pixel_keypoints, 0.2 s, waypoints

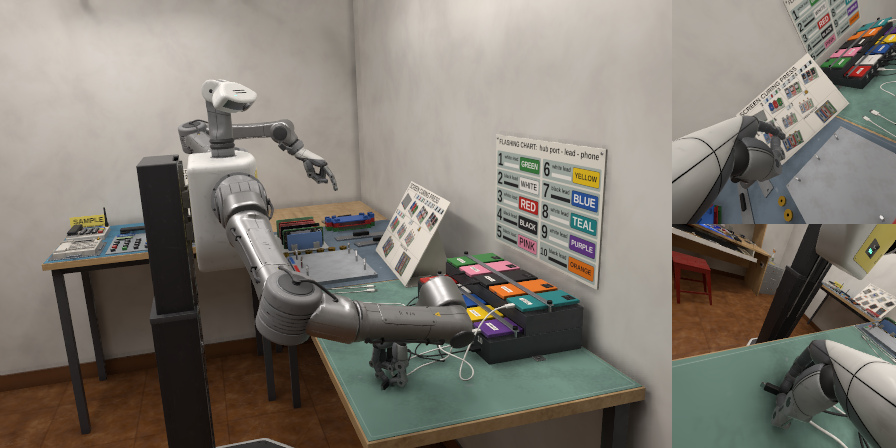R 117 345 1208, -2 99 13, -75 -10 66, 0, tips 18 42 122, 19 61 123, 6 47 80, -11 43 71. L -69 -127 1979, 5 97 24, -100 5 1, 0, tips 27 -86 102, 31 -119 131, 6 -43 70, -10 -41 63. Base. Camera 633, -5 -97 -24

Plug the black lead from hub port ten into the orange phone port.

R555656500556738500549734500t501508498i501493498m500501497r500500497 L477395499477446500482445499t500501501i500500500m501500499r500500500 B500500501
